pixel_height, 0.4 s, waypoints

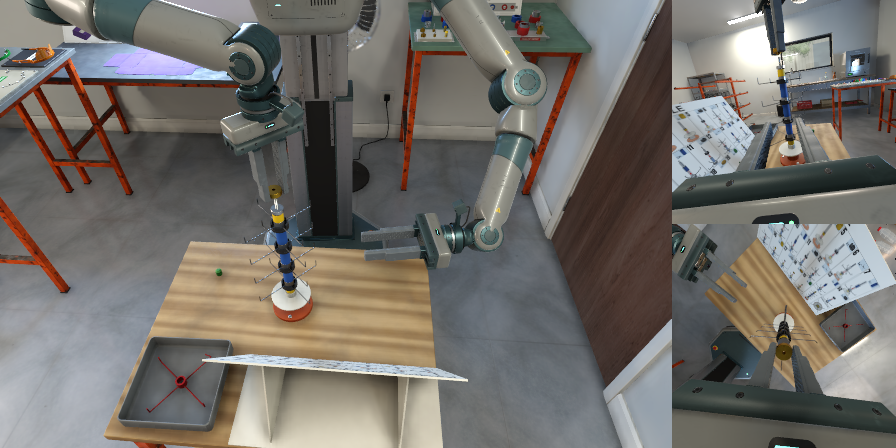R -131 520 623, 0 100 0, -80 0 -59, 29. L 53 694 635, -100 0 -10, -10 0 100, 44. Base. Camera 898, -2 70 71, 100 3 0

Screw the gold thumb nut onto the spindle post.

R275199353500500500471 L367245204 B500500500
